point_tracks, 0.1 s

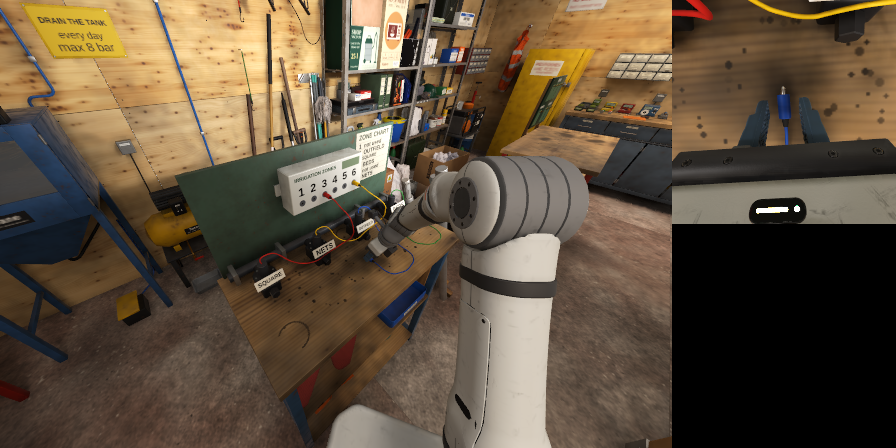R 124 111 794, -29 53 80, 73 -42 54, 32. Base. Head 18 38. Camera 1482, 0 -79 -61
0: (385.7, 238.0, 0.699)
1: (365.0, 258.0, 0.780)
2: (374.5, 250.7, 0.808)
base: (0.000, 0.000, 0.000)
head: (0.311, 0.659)

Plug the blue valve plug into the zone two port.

0: (384.8, 240.7, 0.707)
1: (364.4, 260.2, 0.788)
2: (373.8, 252.9, 0.817)
base: (0.000, 0.000, 0.001)
